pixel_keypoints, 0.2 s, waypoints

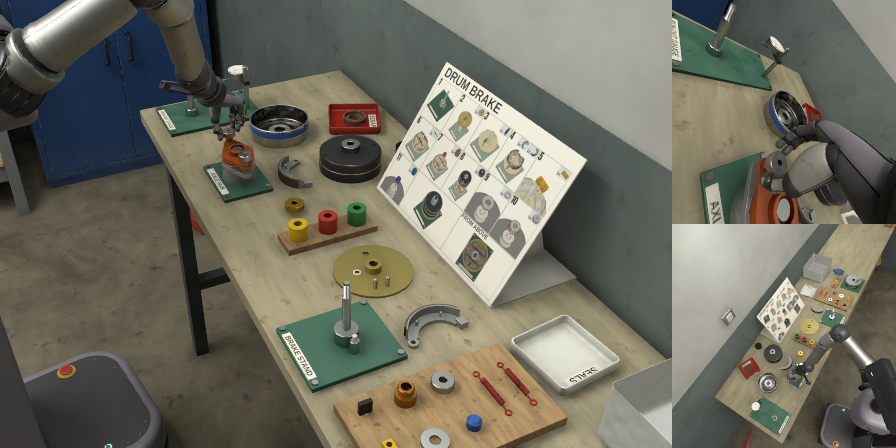R -234 -203 1645, 0 81 59, 55 -49 67, 35, tips 13 15 104, 20 63 105, 5 63 105, -8 34 55. Base. Camera 898, 0 -81 -59

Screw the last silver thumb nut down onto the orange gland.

R387285499393368499392352500t500500500i500499500m500499500r500500500 B500500500
